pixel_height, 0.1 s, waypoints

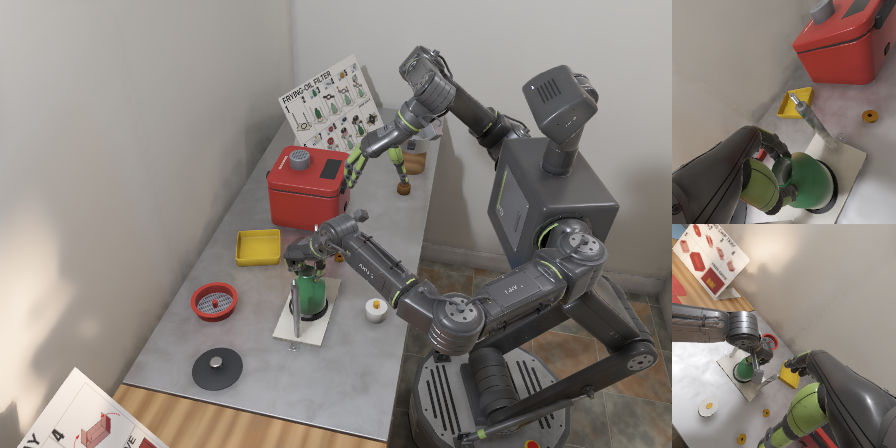R 90 686 955, 0 100 0, -100 0 -6, 96, tips 15 -12 123, 21 106 124, 4 106 125, -13 107 122, -28 104 102. L -68 921 908, -1 100 0, 77 1 -64, 33, tips 14 -22 124, 24 -70 125, 6 -71 126, -10 -43 56, -22 -42 51. Base. Camera 1049, 0 65 76, 100 0 0

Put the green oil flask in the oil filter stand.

R377180363500500500500 L306273124500500500486t503467489i498517495m500517494r500501500l500500500 B500501500
